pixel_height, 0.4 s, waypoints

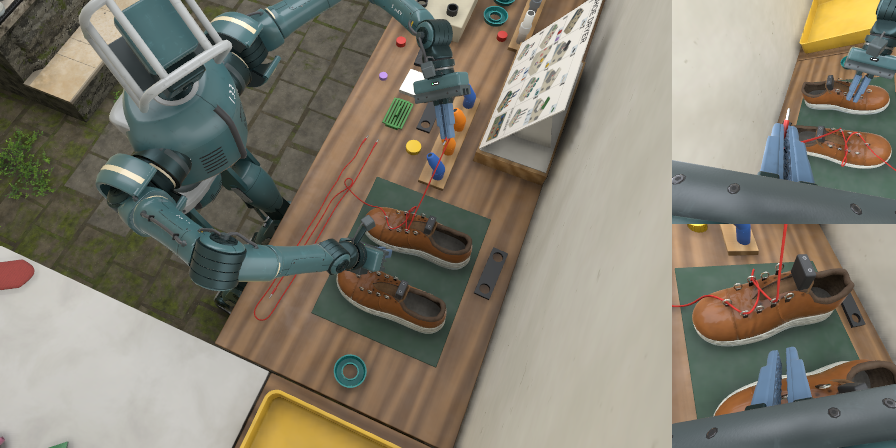R 90 1262 516, 59 73 34, 78 -39 -50, 8. L 220 1019 694, 15 55 -82, -78 58 24, 4. Base. Camera 1392, -2 90 43, 100 2 0

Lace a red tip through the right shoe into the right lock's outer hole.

R383251130500500500501 L462100435489498495497 B500500500
